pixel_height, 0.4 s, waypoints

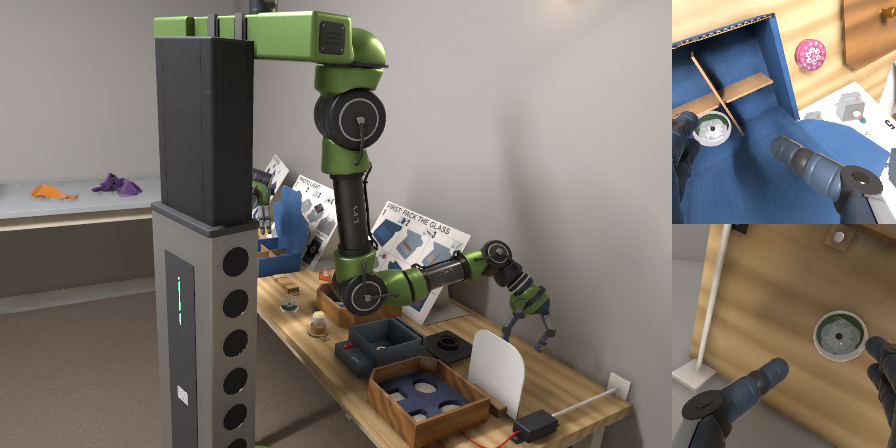R 517 613 1099, 25 96 -14, -83 29 48, 61, tips 0 -5 144, 12 71 146, -12 75 145. L -225 533 1803, 6 88 47, -13 -46 88, 56, tips 0 -2 139, 12 -75 146, -12 -75 146. Base. Camera 714, 2 29 96, 100 -6 0

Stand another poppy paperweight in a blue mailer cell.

R531358065500500500508t500500500i500509497m500508497 L265215181500500500499t500499500i500500500m500500500
